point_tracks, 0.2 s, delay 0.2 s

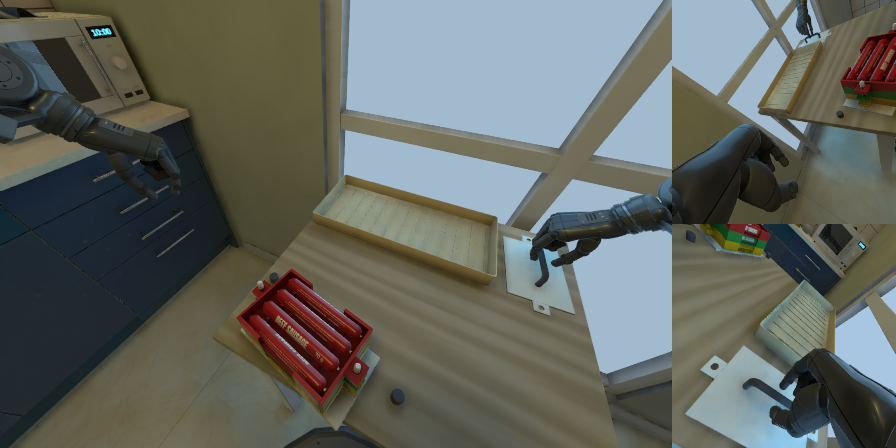R 469 78 533, -1 71 70, -91 -29 29, 13, tips 15 27 124, 15 67 126, 7 43 74, -10 40 66, -22 39 60. L -334 -63 461, -1 72 69, -91 28 -31, 11, tips 15 -28 125, 15 -65 126, 6 -44 74, -10 -40 66, -21 -39 60. Base. Head -3 35. Camera 1272, 1 -72 -70
0: (585.0, 218.7, 0.449)
1: (554.1, 260.3, 0.529)
2: (536.7, 255.4, 0.538)
3: (0.015, 0.027, 0.124)
4: (0.015, 0.067, 0.126)
5: (0.007, 0.043, 0.074)
6: (-0.010, 0.040, 0.066)
7: (-0.022, 0.039, 0.060)
10: (124.6, 128.5, 0.378)
11: (152.7, 192.3, 0.457)
12: (171.1, 188.4, 0.466)
13: (0.015, -0.028, 0.125)
14: (0.015, -0.065, 0.126)
15: (0.006, -0.044, 0.074)
16: (-0.010, -0.040, 0.066)
17: (-0.021, -0.039, 0.060)
base: (0.000, 0.000, 0.000)
head: (-0.060, 0.614)

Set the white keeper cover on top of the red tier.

0: (582.7, 220.8, 0.453)
1: (552.0, 261.7, 0.533)
2: (535.6, 257.0, 0.542)
3: (0.015, 0.029, 0.124)
4: (0.015, 0.064, 0.126)
7: (-0.021, 0.039, 0.060)
10: (124.5, 128.5, 0.378)
11: (152.7, 192.3, 0.457)
12: (171.1, 188.3, 0.466)
13: (0.015, -0.029, 0.124)
14: (0.015, -0.066, 0.126)
16: (-0.010, -0.041, 0.066)
head: (-0.058, 0.612)
